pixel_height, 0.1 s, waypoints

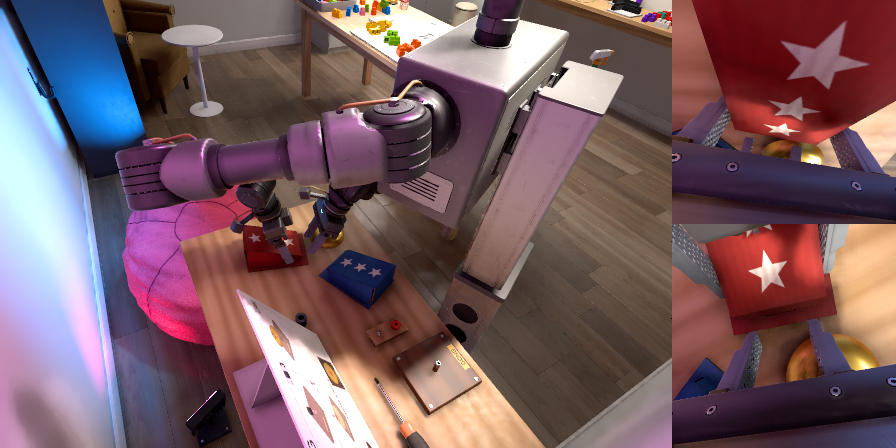R -25 762 718, -44 89 -10, -22 0 98, 50. L -90 764 703, 28 96 6, -22 0 98, 93. Base. Camera 789, 4 69 72, 100 -6 0

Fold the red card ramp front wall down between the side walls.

R310240027 L285245020500500499490 B501500500
